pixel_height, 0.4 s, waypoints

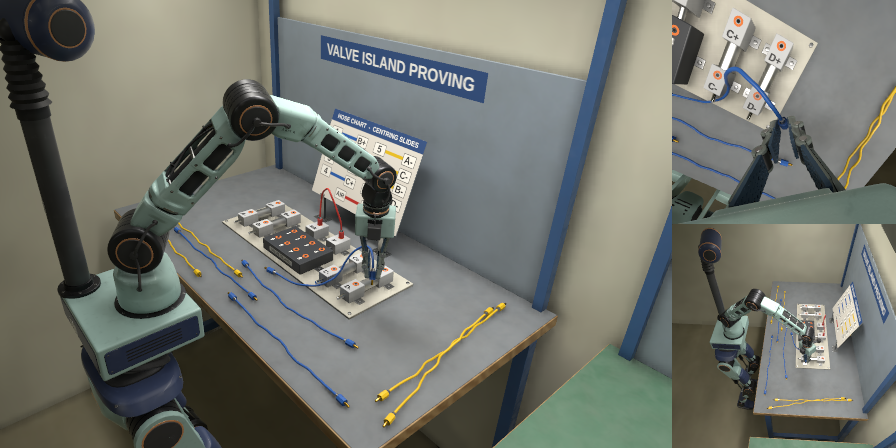R 108 763 1143, 1 100 8, 99 0 -12, 15. Base. Camera 899, 1 48 88, 100 -2 0

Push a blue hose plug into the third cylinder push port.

R360243138545524490485 B500500500
